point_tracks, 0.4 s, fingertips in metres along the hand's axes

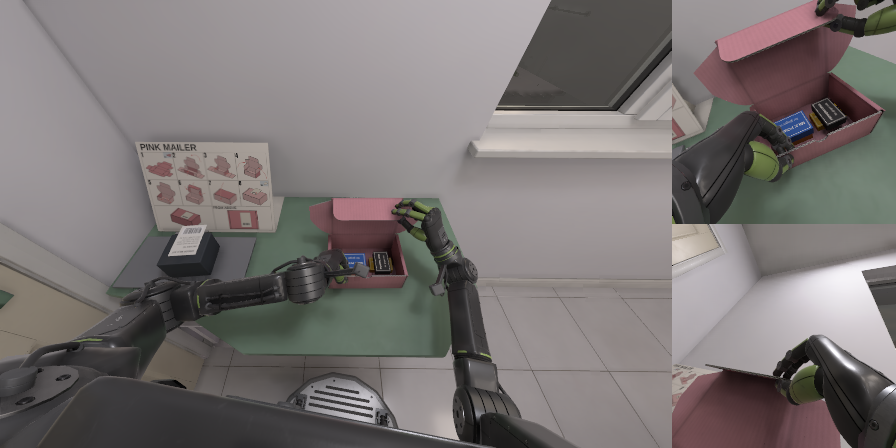R 161 -30 588, -76 -45 47, 1 -73 -68, 0, tips 13 39 123, 24 51 125, 4 56 125, -10 42 56, -22 42 51. L 24 144 613, 34 61 71, 0 76 -66, 0, tips 16 -39 123, 24 -52 125, 7 -52 124, -10 -43 56, -22 -42 51. Base. Head 9 49. Camera 1404, 0 -66 -75
0: (441.4, 232.8, 0.532)
1: (395.7, 214.3, 0.595)
2: (397.2, 208.5, 0.581)
3 thumb: (0.013, 0.039, 0.123)
4 index: (0.024, 0.051, 0.125)
5 middle: (0.004, 0.056, 0.125)
6 ring: (-0.010, 0.042, 0.056)
7 little: (-0.022, 0.042, 0.051)
10: (327.6, 252.7, 0.528)
11: (343.7, 278.9, 0.606)
12: (343.5, 272.2, 0.619)
13 thumb: (0.016, -0.039, 0.123)
14 index: (0.024, -0.052, 0.125)
15 middle: (0.007, -0.052, 0.124)
16 ring: (-0.010, -0.043, 0.056)
17 little: (-0.022, -0.042, 0.051)
base: (0.000, 0.000, 0.000)
head: (0.149, 0.849)

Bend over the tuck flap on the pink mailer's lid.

0: (440.8, 233.3, 0.535)
1: (394.3, 219.2, 0.608)
2: (397.5, 205.7, 0.577)
3 thumb: (0.014, 0.024, 0.124)
4 index: (0.024, 0.071, 0.125)
5 middle: (0.004, 0.074, 0.125)
6 ring: (-0.010, 0.042, 0.059)
7 little: (-0.022, 0.041, 0.055)
10: (327.5, 252.4, 0.528)
11: (343.8, 283.4, 0.597)
12: (343.3, 267.7, 0.628)
13 thumb: (0.016, -0.021, 0.124)
14 index: (0.024, -0.072, 0.125)
15 middle: (0.007, -0.071, 0.124)
16 ring: (-0.010, -0.041, 0.060)
17 little: (-0.021, -0.040, 0.054)
head: (0.147, 0.849)
